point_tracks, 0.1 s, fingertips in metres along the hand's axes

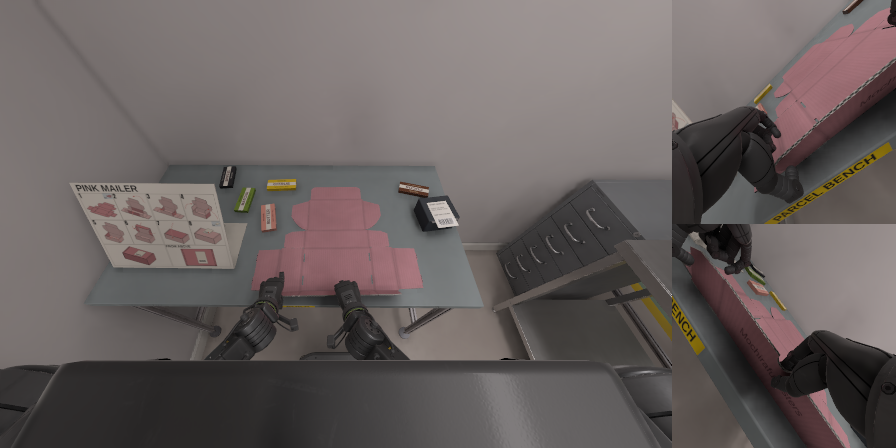R 18 211 687, 0 24 97, -33 -92 23, 0, tips 13 32 105, 18 44 106, 4 42 103, -10 41 102, -23 42 92. L -165 208 692, 0 37 93, 1 93 -37, 28, tips 13 -11 90, 13 -67 92, 5 -37 62, -8 -33 55, -18 -33 50. Base. Head 0 56. Camera 735, 0 -56 -83
0: (342.3, 294.2, 0.571)
1: (342.0, 294.9, 0.685)
2: (339.8, 288.5, 0.690)
3 thumb: (0.013, 0.032, 0.105)
4 index: (0.018, 0.044, 0.106)
5 middle: (0.004, 0.042, 0.103)
6 ring: (-0.010, 0.041, 0.102)
7 little: (-0.023, 0.042, 0.092)
10: (271.4, 286.0, 0.580)
11: (280.9, 298.5, 0.683)
12: (282.1, 282.2, 0.700)
13 thumb: (0.013, -0.011, 0.090)
14 index: (0.013, -0.067, 0.092)
15 middle: (0.005, -0.037, 0.062)
16 ring: (-0.008, -0.033, 0.055)
17 little: (-0.018, -0.033, 0.050)
base: (0.000, 0.000, 0.000)
head: (-0.001, 0.976)

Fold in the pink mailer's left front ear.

0: (341.8, 282.1, 0.586)
1: (341.8, 292.0, 0.691)
2: (339.6, 285.7, 0.699)
3 thumb: (0.017, 0.062, 0.089)
4 index: (0.016, 0.027, 0.098)
5 middle: (0.004, 0.038, 0.101)
6 ring: (-0.010, 0.039, 0.102)
7 little: (-0.023, 0.041, 0.092)
10: (271.4, 281.2, 0.582)
11: (280.9, 294.5, 0.684)
12: (282.1, 278.1, 0.702)
15 middle: (0.005, -0.037, 0.063)
16 ring: (-0.008, -0.034, 0.055)
